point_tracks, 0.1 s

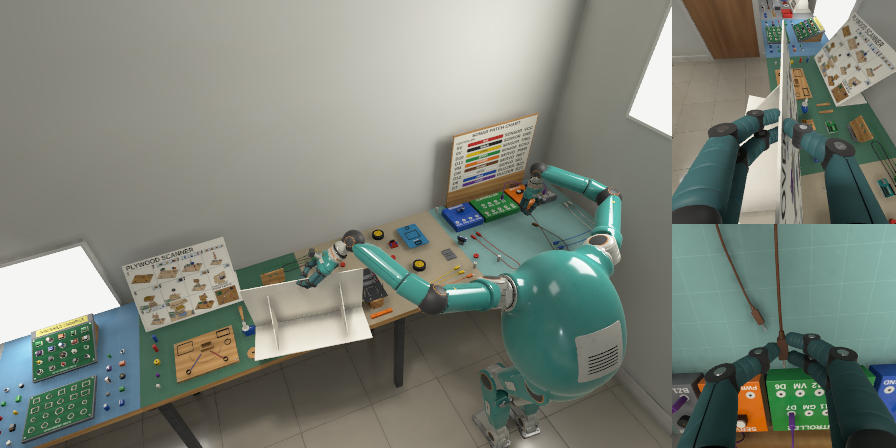R 922 -62 2072, 10 76 64, -94 28 -20, 5, tips 0 -13 144, 12 10 146, -12 10 145. L -114 190 1455, -72 58 37, -15 -65 74, 0, tips 0 6 144, 12 -10 145, -12 -5 146. Base. Camera 2305, -8 -75 -66
0: (532.2, 189.8, 1.995)
1: (529.5, 209.3, 2.075)
2: (525.0, 210.8, 2.070)
3: (0.000, -0.013, 0.144)
4: (0.012, 0.010, 0.146)
5: (-0.012, 0.010, 0.145)
10: (326.7, 259.9, 1.411)
11: (300.8, 277.3, 1.462)
12: (301.4, 281.8, 1.448)
13: (0.000, 0.006, 0.144)
14: (0.012, -0.010, 0.145)
15: (-0.012, -0.005, 0.146)
base: (0.000, 0.000, 0.000)

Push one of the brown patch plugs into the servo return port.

0: (529.6, 196.7, 2.029)
1: (526.2, 215.7, 2.109)
2: (522.8, 216.8, 2.105)
3: (0.000, 0.016, 0.128)
4: (0.012, -0.016, 0.131)
5: (-0.012, -0.015, 0.132)
10: (326.9, 259.7, 1.410)
11: (301.0, 277.2, 1.462)
12: (301.5, 281.6, 1.447)
13: (0.000, -0.020, 0.128)
14: (0.012, 0.010, 0.135)
15: (-0.012, 0.023, 0.129)
